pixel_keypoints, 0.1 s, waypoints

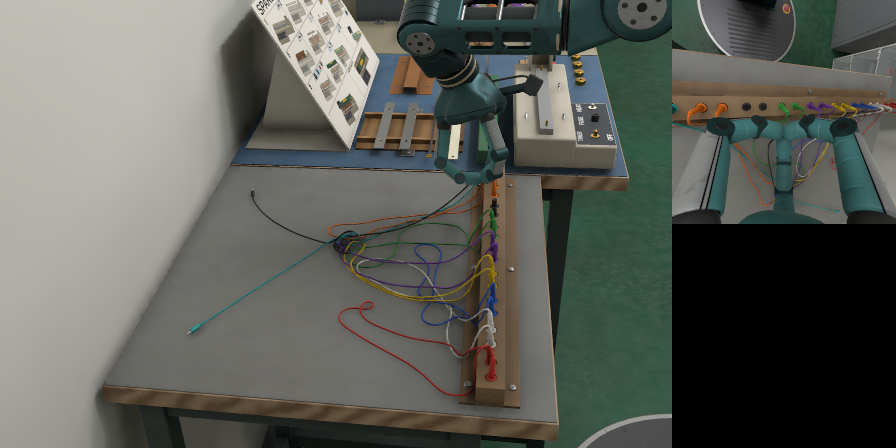R 211 -58 1155, 23 96 18, -59 29 -75, 2, tips 0 -9 137, 7 4 136, -9 5 137. Base. Camera 677, -6 -84 -54

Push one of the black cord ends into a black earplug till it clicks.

R632313499651435498645439501t500505496i494498496m509498494 B499500500
